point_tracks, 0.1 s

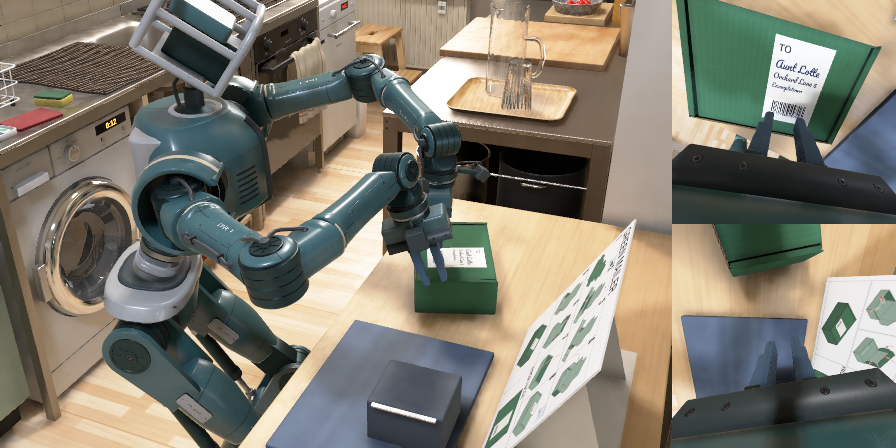R 170 89 1363, 35 84 42, 93 -27 -24, 20. L 200 27 1557, 3 88 47, -8 48 -88, 28. Base. Camera 1682, -2 -88 -47
0: (411.3, 216.3, 1.312)
1: (421.7, 277.2, 1.368)
2: (444.0, 271.3, 1.358)
10: (437.9, 181.9, 1.500)
11: (436.3, 242.6, 1.535)
12: (435.5, 230.7, 1.578)
base: (0.000, 0.000, 0.000)

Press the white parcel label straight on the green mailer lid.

0: (416.2, 217.7, 1.305)
1: (423.8, 279.0, 1.362)
2: (446.4, 273.8, 1.353)
10: (436.0, 162.8, 1.520)
11: (434.2, 223.2, 1.556)
12: (433.5, 212.0, 1.598)
